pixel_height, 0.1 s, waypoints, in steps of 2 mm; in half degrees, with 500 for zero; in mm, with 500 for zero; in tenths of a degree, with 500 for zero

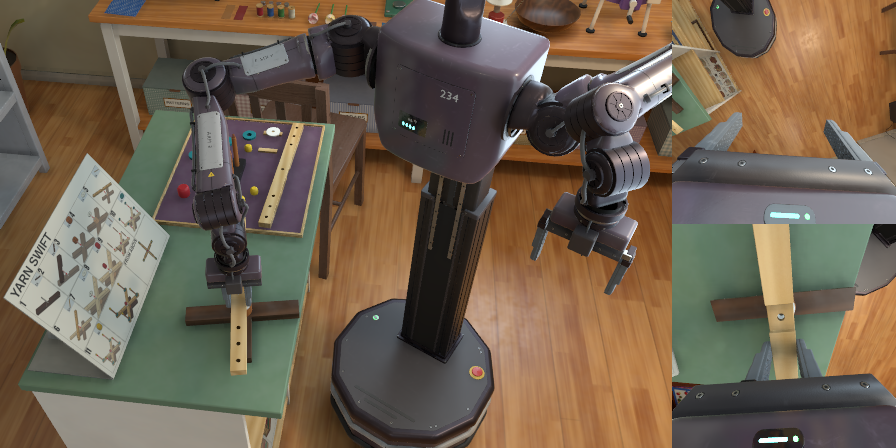R -197 1152 873, 0 100 0, 100 0 9, 32. L 381 793 668, 0 100 0, 83 0 -56, 110. Base. Camera 2084, 1 72 69, 100 -1 0

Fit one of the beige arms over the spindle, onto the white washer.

R239306454500500500469 L572267645 B500500500
